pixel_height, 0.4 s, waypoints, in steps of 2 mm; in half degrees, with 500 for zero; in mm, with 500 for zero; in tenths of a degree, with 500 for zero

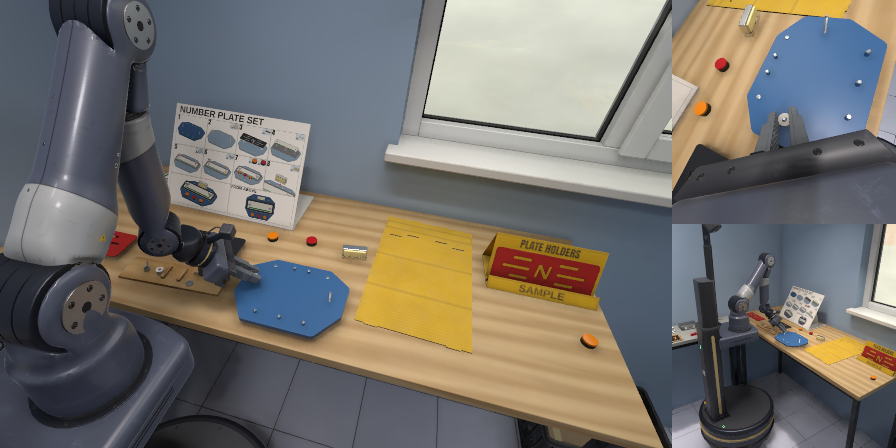R -157 575 561, 66 71 25, 35 1 -94, 16. Base. Camera 1426, 3 60 80, 100 -5 0

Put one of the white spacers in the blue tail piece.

R253276420500500500484 B500500500
